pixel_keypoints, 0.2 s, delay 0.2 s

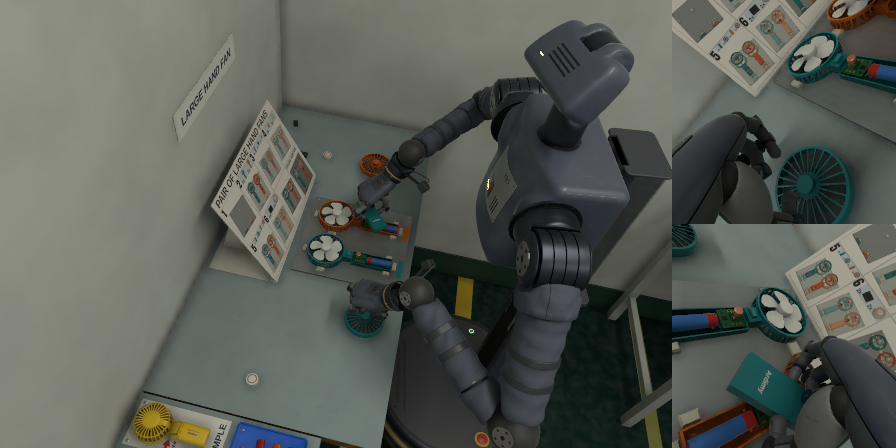R 99 -22 1483, -8 65 76, -90 29 -34, 22, tips 17 21 107, 17 71 108, 6 45 63, -10 43 56, -22 41 51. L 75 208 1280, -9 62 78, 82 49 -30, 23, tips 17 -20 107, 16 -74 108, 7 -44 74, -10 -40 66, -22 -39 60. Base. Camera 1169, 6 -64 -76

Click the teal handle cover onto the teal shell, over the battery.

R539448494538490492530495495t501515495i503486495m500500500r500500500l501499501 L536585500535630501523618499t500500500i500500500m500500499r500500500l501500499
